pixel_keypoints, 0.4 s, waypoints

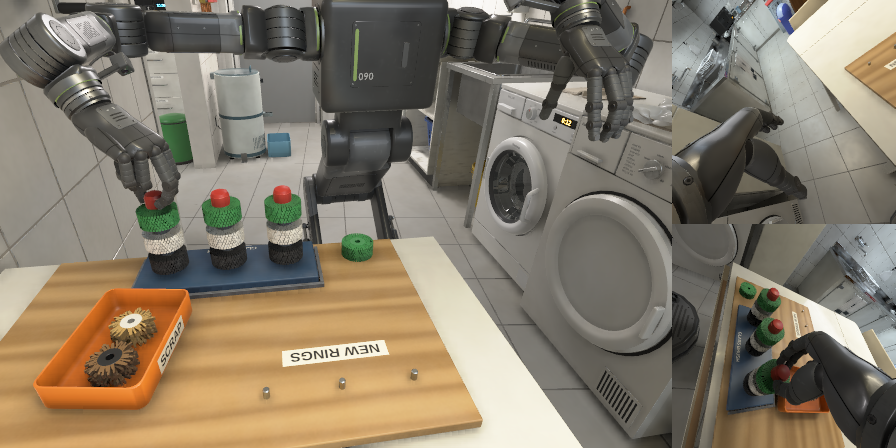R -274 -42 583, -1 86 50, 94 18 -28, 21, tips 14 30 124, 23 66 125, 6 66 125, -10 40 61, -21 41 55. L 370 -161 615, -1 87 50, -20 -49 85, 96, tips 15 12 123, 21 -106 124, 4 -106 125, -13 -107 122, -28 -104 102. Base. Camera 421, 1 -87 -49

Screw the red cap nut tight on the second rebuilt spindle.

R297336499316451506318461490t502513496i499494498m500493498r500501496l500500498 L756222500707333500759362500 B500500500
